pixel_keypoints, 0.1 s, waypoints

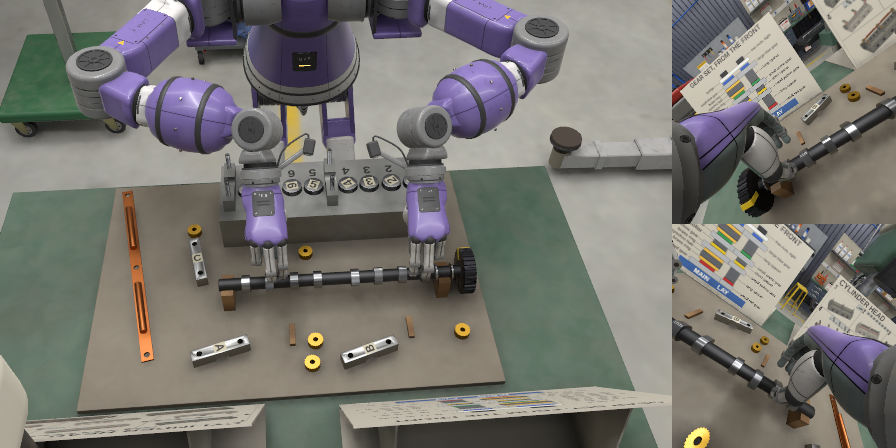R -99 64 1122, -1 73 68, 10 68 -72, 33, tips 15 23 124, 23 71 126, 6 71 125, -10 40 66. L 135 60 1139, 0 73 68, -8 -68 73, 33, tips 15 -23 124, 23 -71 126, 6 -71 125, -10 -40 66. Base. Camera 1001, 1 -65 -76

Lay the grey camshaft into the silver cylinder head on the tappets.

R440479503443541503444579500t500500500i500500500m500500500r500500499 L584471499576532501581568498t500501500i500500500m500500500r500500500 B500500500
